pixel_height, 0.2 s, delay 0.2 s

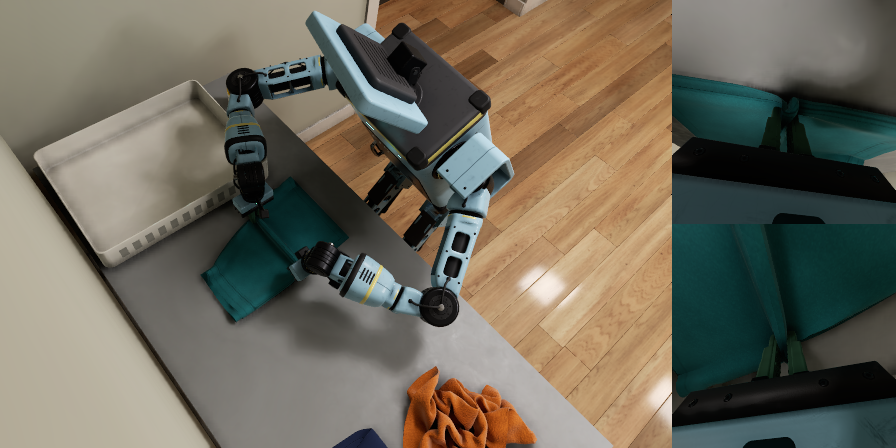R -163 1343 861, -1 100 -1, -76 -1 -65, 10. L -24 1343 697, -31 88 35, -76 -1 -65, 9. Base. Camera 1367, 5 84 53, 100 -6 0

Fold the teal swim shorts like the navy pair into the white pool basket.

R254209064499500501495 L298259063497500501496 B500500500
